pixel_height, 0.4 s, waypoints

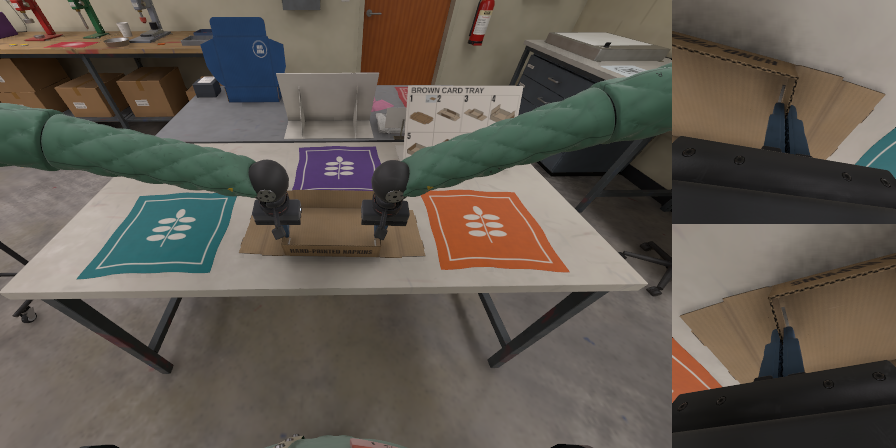R 119 530 486, 0 98 19, -100 0 3, 2. L -142 530 488, 0 98 20, -100 0 0, 2. Base. Head 0 45. Camera 587, 0 71 70, 100 0 0

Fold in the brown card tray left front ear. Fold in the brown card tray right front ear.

R380233056500513503538 L282232056500487498538 B500500500 E500499
